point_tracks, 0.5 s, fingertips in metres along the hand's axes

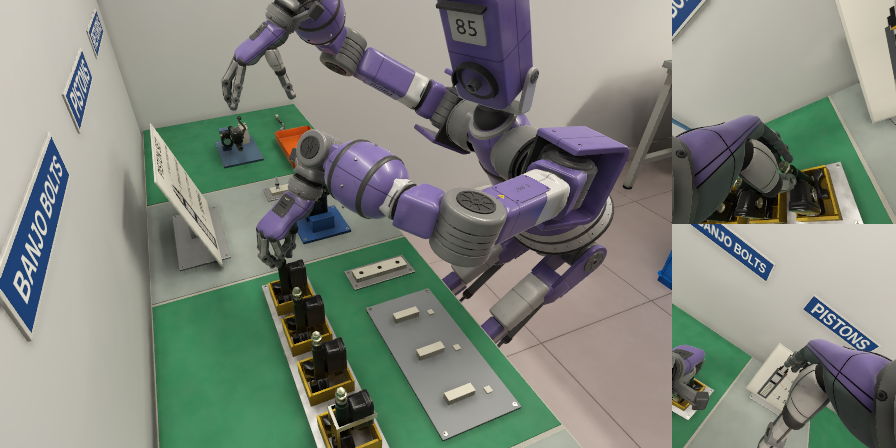R -146 -249 866, 4 80 59, -94 24 -26, 96, tips 15 -12 123, 21 106 124, 4 106 125, -13 107 122. L -107 63 860, 5 80 60, 77 -41 49, 15, tips 16 -32 124, 24 -62 125, 6 -62 125, -10 -42 58. Base. Camera 1491, -4 -80 -59
0: (251.9, 33.0, 0.795)
1: (289.5, 92.6, 0.881)
2: (232.0, 102.3, 0.851)
3 thumb: (0.015, -0.012, 0.123)
4 index: (0.021, 0.106, 0.124)
5 middle: (0.004, 0.106, 0.125)
6 ring: (-0.013, 0.107, 0.122)
10: (272.6, 204.6, 0.788)
11: (288.0, 250.9, 0.869)
12: (273.3, 258.9, 0.851)
13 thumb: (0.016, -0.032, 0.124)
14 index: (0.024, -0.062, 0.125)
15 middle: (0.006, -0.062, 0.125)
16 ring: (-0.010, -0.042, 0.058)
base: (0.000, 0.000, 0.000)

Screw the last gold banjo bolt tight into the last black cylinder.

0: (251.9, 33.0, 0.795)
1: (289.4, 92.6, 0.881)
2: (232.0, 102.2, 0.851)
10: (272.3, 204.1, 0.789)
11: (279.5, 248.7, 0.875)
12: (281.4, 260.5, 0.847)
13 thumb: (0.015, -0.031, 0.124)
15 middle: (0.006, -0.063, 0.125)
16 ring: (-0.010, -0.040, 0.065)
